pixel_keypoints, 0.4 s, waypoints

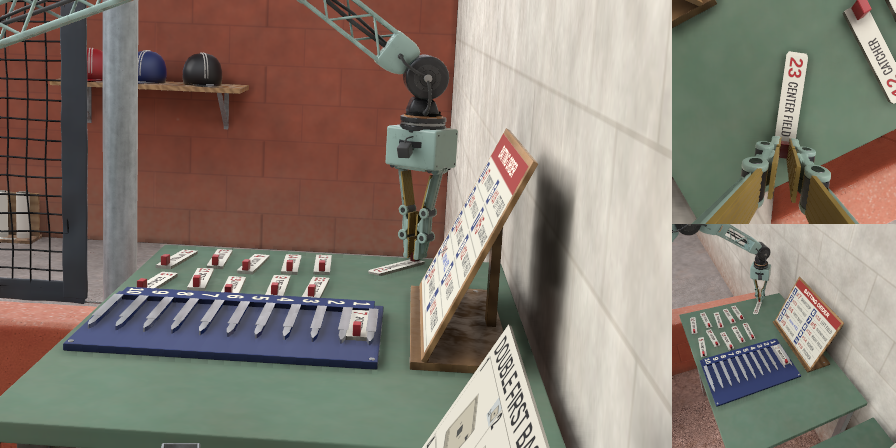R 160 45 2167, -4 98 19, -78 -15 61, 11. Camera 489, 4 -98 -19

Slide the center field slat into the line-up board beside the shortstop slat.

R583422495583512497575510494
